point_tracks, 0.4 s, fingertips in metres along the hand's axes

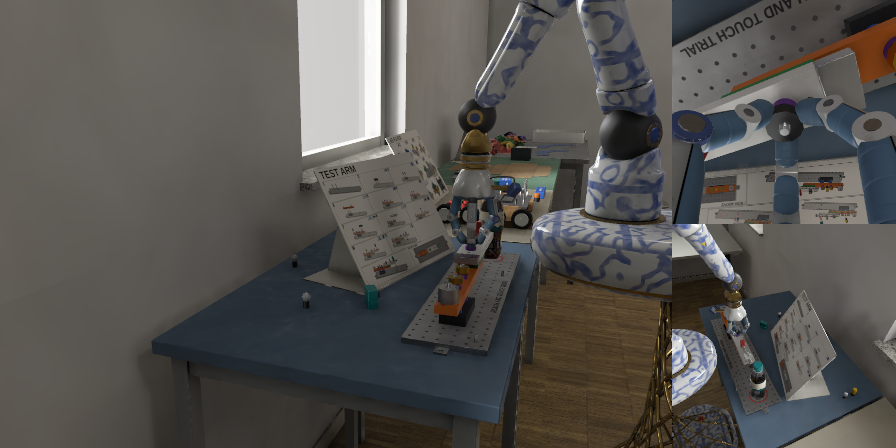R 285 31 1185, 1 97 23, -97 7 -23, 19, tips 0 -16 146, 15 9 146, -15 11 146. Base. Camera 445, -2 -97 -24
0: (473.4, 181.1, 1.157)
1: (479.3, 237.1, 1.190)
2: (462.4, 238.5, 1.181)
3 thumb: (0.000, -0.016, 0.146)
4 index: (0.015, 0.009, 0.146)
5 middle: (-0.015, 0.011, 0.146)
base: (0.000, 0.000, 0.000)

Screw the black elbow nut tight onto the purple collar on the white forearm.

0: (473.4, 180.7, 1.157)
1: (480.4, 238.2, 1.178)
2: (461.5, 236.6, 1.193)
3 thumb: (0.000, 0.011, 0.129)
4 index: (-0.019, -0.010, 0.118)
5 middle: (0.016, -0.011, 0.119)
